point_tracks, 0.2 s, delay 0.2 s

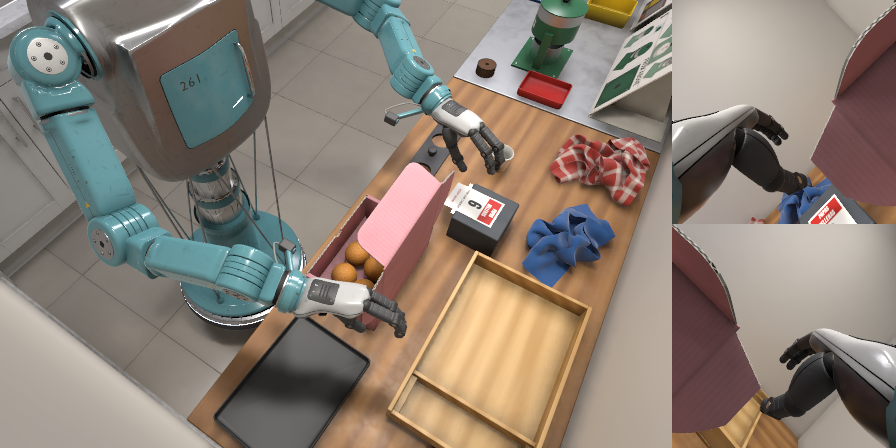R 66 158 725, 60 59 54, 75 -17 -64, 61, tips 15 9 124, 21 85 125, 4 84 125. L 275 -113 909, 42 83 36, -51 -12 85, 59, tips 15 -10 124, 21 -84 126, 5 -84 125. Base. Camera 909, -1 -57 -82
0: (331.0, 284.3, 0.661)
1: (357.3, 325.3, 0.751)
2: (399.0, 323.7, 0.699)
3: (0.015, 0.009, 0.124)
4: (0.021, 0.085, 0.125)
5: (0.004, 0.084, 0.125)
10: (455.7, 108.6, 0.865)
11: (460.7, 164.9, 0.943)
12: (491.8, 165.4, 0.875)
13: (0.015, -0.010, 0.124)
14: (0.021, -0.084, 0.126)
15: (0.005, -0.084, 0.125)
base: (0.000, 0.000, 0.000)

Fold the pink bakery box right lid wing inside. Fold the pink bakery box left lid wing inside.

0: (331.1, 284.0, 0.660)
1: (357.4, 325.0, 0.751)
2: (399.1, 323.3, 0.699)
3: (0.015, 0.008, 0.124)
4: (0.021, 0.084, 0.125)
10: (455.9, 109.8, 0.863)
11: (460.6, 165.9, 0.941)
12: (491.9, 166.8, 0.873)
13: (0.015, -0.009, 0.124)
15: (0.004, -0.084, 0.125)
